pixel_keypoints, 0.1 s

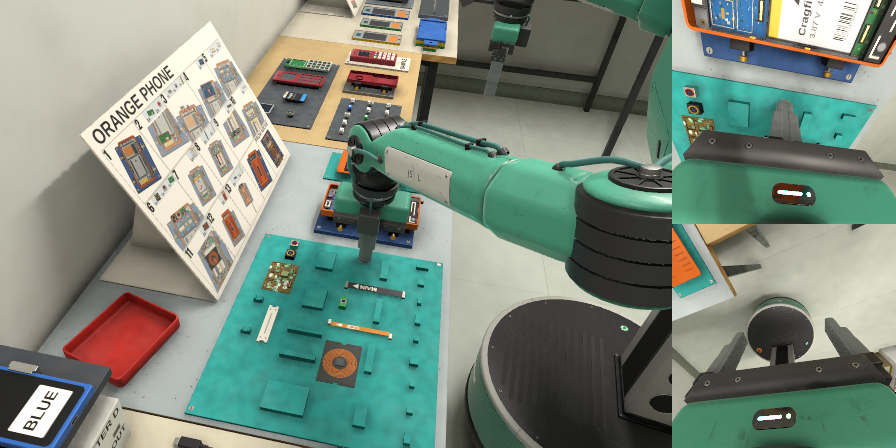R 328 -303 1087, -5 76 64, 34 -59 73, 110. L 49 47 862, -6 76 65, 98 17 -11, 0. Base. Camera 1406, 6 -76 -64

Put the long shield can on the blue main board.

R671194500 L536453498 B500500500
